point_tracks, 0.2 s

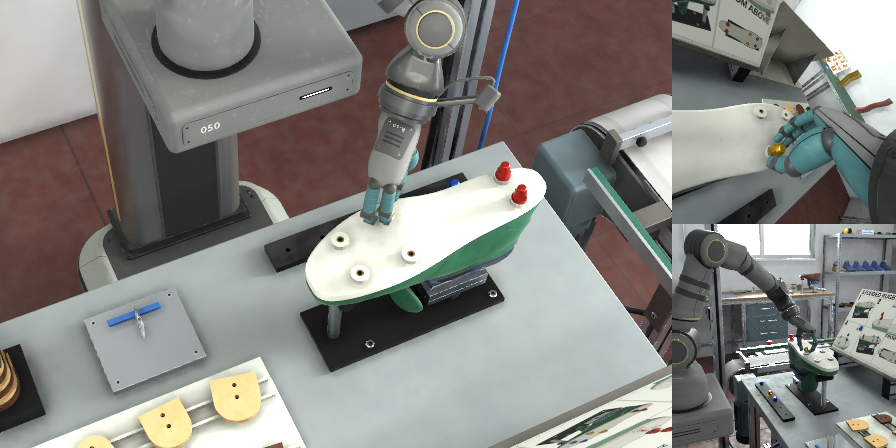R 59 -22 1281, -5 58 81, -46 71 -53, 21, tips 12 23 105, 20 55 105, 5 58 105. Base. Camera 1223, 5 -58 -81
0: (395.9, 136.0, 1.183)
1: (394.3, 191.2, 1.291)
2: (378.6, 216.2, 1.270)
3: (0.012, 0.023, 0.105)
4: (0.020, 0.055, 0.105)
5: (0.005, 0.058, 0.105)
base: (0.000, 0.000, 0.000)

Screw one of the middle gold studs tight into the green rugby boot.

0: (396.0, 135.8, 1.183)
1: (385.3, 188.3, 1.294)
2: (387.5, 218.7, 1.269)
3: (0.013, 0.022, 0.105)
4: (0.020, 0.058, 0.106)
5: (0.005, 0.057, 0.106)
